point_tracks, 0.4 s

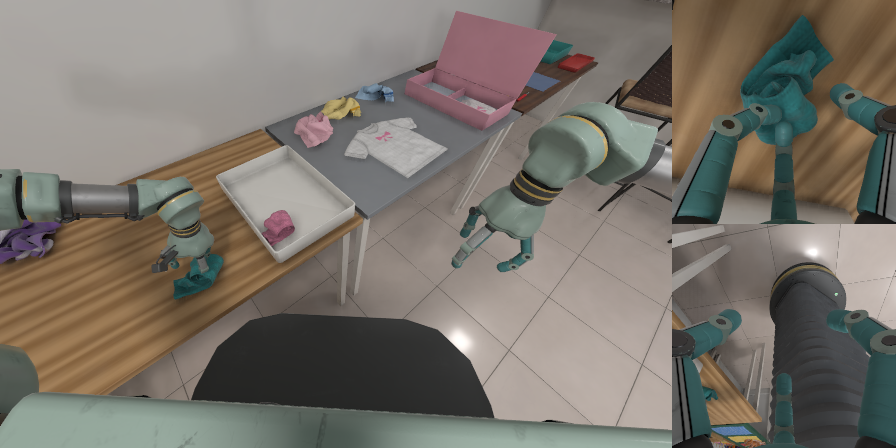R 275 56 496, -15 69 71, 1 72 -69, 89, tips 0 -53 147, 46 26 146, -46 26 147. L -360 104 665, -21 63 74, -96 0 -28, 36, tips 0 56 147, 10 -5 147, -9 -6 147. Base. Head 3 52. Camera 1424, 0 -62 -79
0: (514.7, 206.9, 0.410)
1: (464.7, 230.8, 0.534)
2: (486.5, 275.5, 0.458)
3: (0.000, -0.053, 0.147)
4: (0.046, 0.026, 0.146)
5: (-0.046, 0.026, 0.147)
10: (188.6, 235.1, 0.576)
11: (186.6, 262.8, 0.657)
12: (210.4, 261.8, 0.673)
13: (0.000, 0.056, 0.147)
14: (0.010, -0.005, 0.147)
15: (-0.009, -0.006, 0.147)
base: (0.000, 0.000, 0.000)
head: (0.049, 0.900)

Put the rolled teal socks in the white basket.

0: (514.8, 206.9, 0.411)
1: (464.7, 230.7, 0.534)
2: (486.7, 275.6, 0.458)
4: (0.046, 0.027, 0.146)
5: (-0.046, 0.027, 0.147)
10: (197.7, 234.7, 0.572)
11: (195.8, 261.5, 0.656)
12: (219.3, 261.8, 0.668)
14: (0.011, -0.006, 0.147)
15: (-0.010, -0.006, 0.147)
